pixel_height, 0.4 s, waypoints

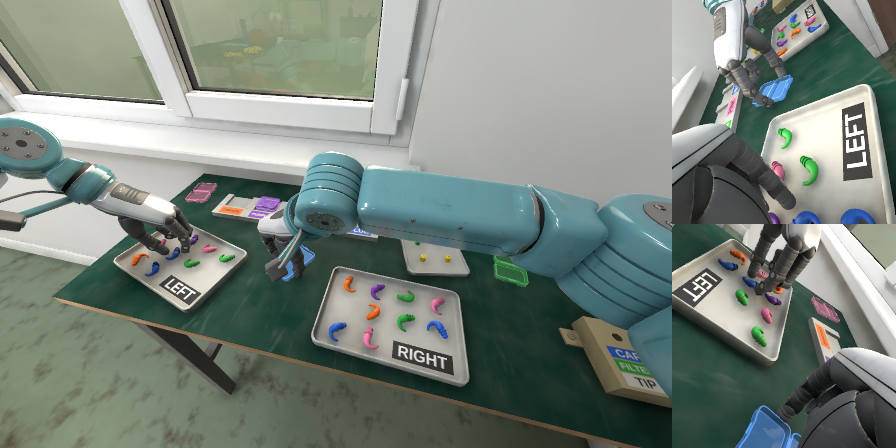R -93 342 272, -1 100 1, -73 -1 69, 30, tips 14 14 124, 16 75 125, 7 44 66. L -306 335 298, 0 100 0, -99 0 -15, 10, tips 15 -29 124, 15 -65 126, 6 -44 74. Base. Camera 357, 0 68 74, 100 0 0

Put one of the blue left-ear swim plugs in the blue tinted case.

R284261013499500499486t502505500i500495500m500500500 L173249019500500500497t500498501i500504500m500499500 B500500500
